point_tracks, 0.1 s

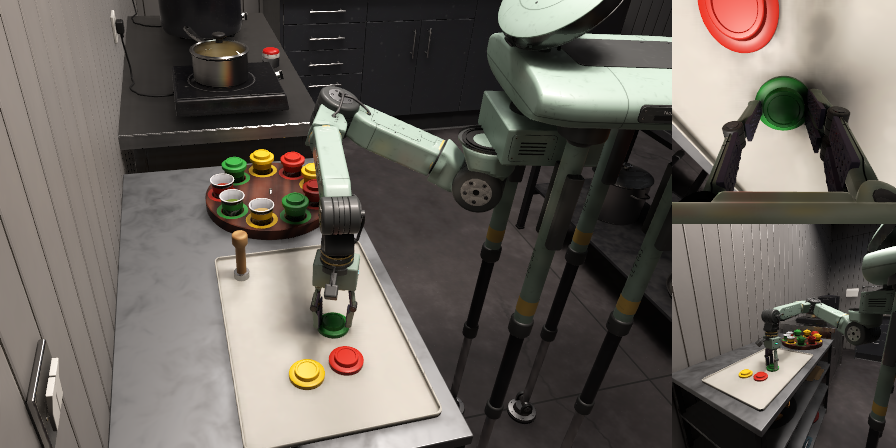R -5 187 1178, -5 82 57, -99 -11 9, 50. Base. Camera 1657, 5 -82 -57
0: (335.2, 269.2, 1.110)
1: (349.7, 317.6, 1.175)
2: (315.5, 313.2, 1.181)
base: (0.000, 0.000, 0.000)

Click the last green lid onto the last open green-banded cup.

0: (335.2, 269.0, 1.110)
1: (347.1, 317.1, 1.175)
2: (318.1, 313.4, 1.180)
